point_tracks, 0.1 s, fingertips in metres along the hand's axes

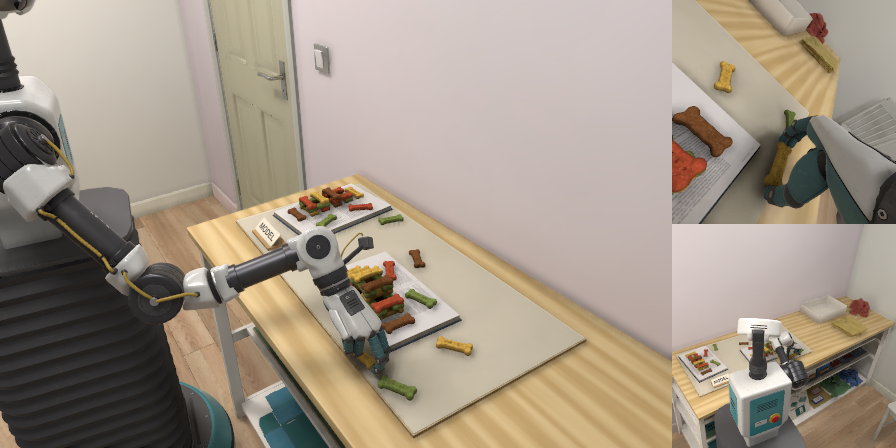R 52 243 967, 4 86 51, 62 37 -69, 64, tips 15 6 124, 25 85 125, 6 87 125, -10 41 57, -21 41 52. Base. Camera 734, -5 -86 -51
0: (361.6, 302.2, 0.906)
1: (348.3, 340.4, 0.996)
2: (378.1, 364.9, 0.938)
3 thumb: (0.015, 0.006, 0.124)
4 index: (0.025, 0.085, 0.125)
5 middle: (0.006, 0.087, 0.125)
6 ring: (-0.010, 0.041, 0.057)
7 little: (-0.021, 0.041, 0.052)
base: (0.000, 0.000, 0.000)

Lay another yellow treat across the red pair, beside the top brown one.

0: (361.0, 294.5, 0.898)
1: (349.4, 336.4, 0.982)
2: (376.1, 354.9, 0.937)
3 thumb: (0.017, 0.020, 0.124)
4 index: (0.023, 0.074, 0.125)
5 middle: (0.006, 0.085, 0.125)
7 little: (-0.021, 0.042, 0.051)
